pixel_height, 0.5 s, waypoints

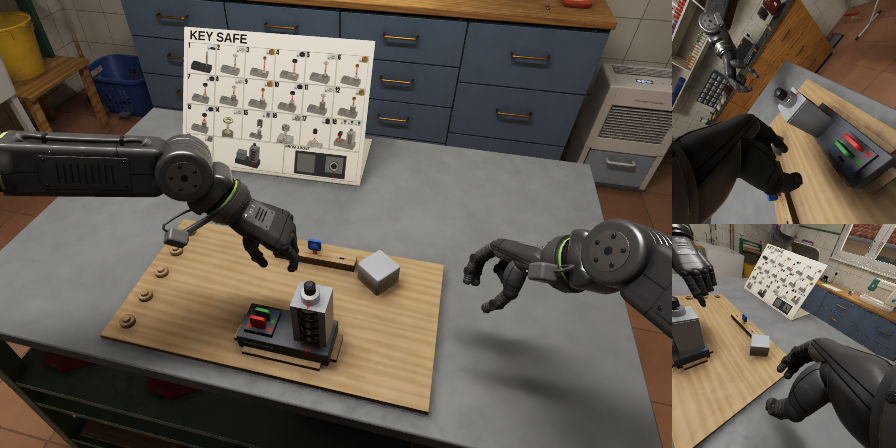R 194 496 390, -40 92 -7, -19 0 98, 34, tips 12 16 104, 20 63 105, 5 63 105, -8 34 55, -18 33 50. L -91 516 460, 5 99 16, -97 1 24, 19, tips 13 -17 105, 12 -61 105, 5 -37 62, -8 -34 55, -18 -33 50. Base. Camera 638, 0 69 73, 100 1 0

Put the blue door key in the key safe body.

R480291141500500500499t500500500i500500500m500500500r500500500l500500499 L313231085501501501499t499500500i500500500m500500501r500500500l500500499 B500500500
